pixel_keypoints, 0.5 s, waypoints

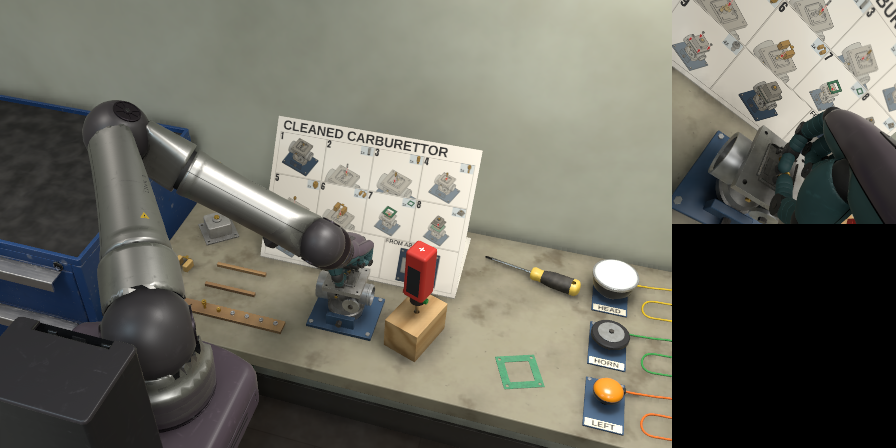R 18 101 1401, 11 73 68, 30 -67 67, 0, tips 16 36 106, 20 52 108, 7 45 63, -10 43 56, -21 41 51. Base. Camera 1097, 0 -76 -65

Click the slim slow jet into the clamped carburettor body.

R503516504508591502512577505t503516492i502486489m500500500r500500500l500501499 B500500500
